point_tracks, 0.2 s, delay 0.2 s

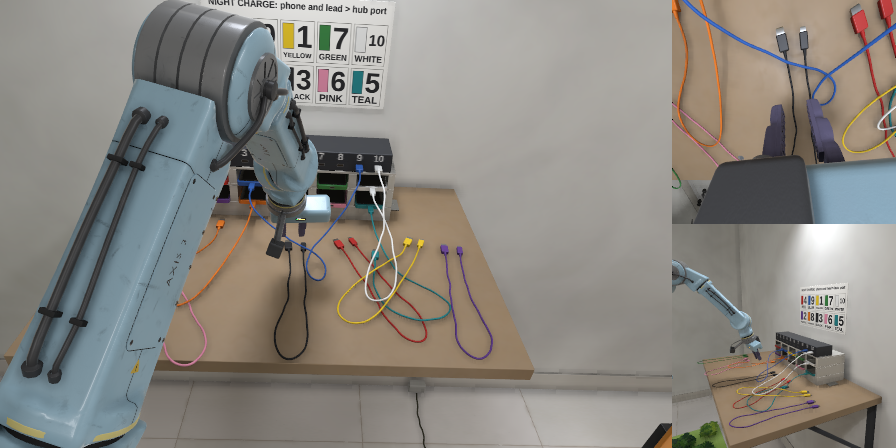R -95 12 869, -9 55 83, 99 -2 12, 23. Camera 609, 5 -83 -56
0: (285.3, 190.9, 0.770)
1: (273.5, 229.4, 0.867)
2: (296.5, 229.0, 0.872)

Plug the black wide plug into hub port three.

0: (282.6, 212.0, 0.789)
1: (270.2, 242.6, 0.891)
2: (292.6, 241.7, 0.898)
